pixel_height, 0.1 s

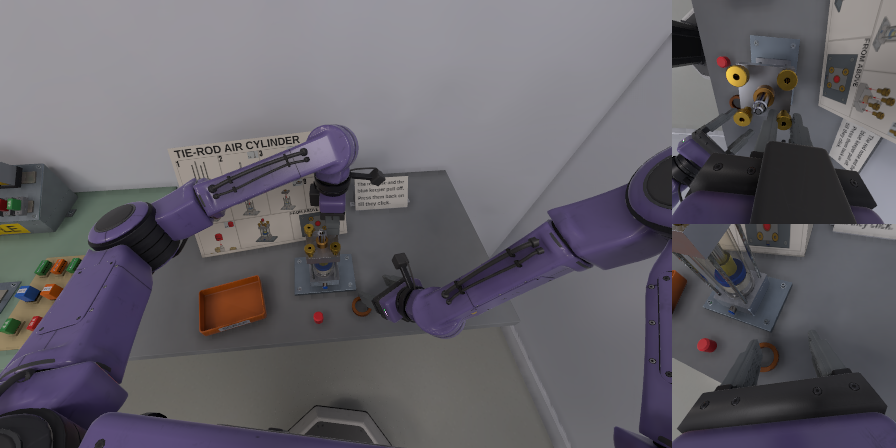R 97 629 300, -39 73 56, 82 0 57, 65. L -6 504 399, 0 100 0, 2 0 100, 21. Base. Head 6 51. Camera 684, 0 78 62, 100 0 0

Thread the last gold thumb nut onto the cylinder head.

R375288055 L332224179500500500510 B500500500
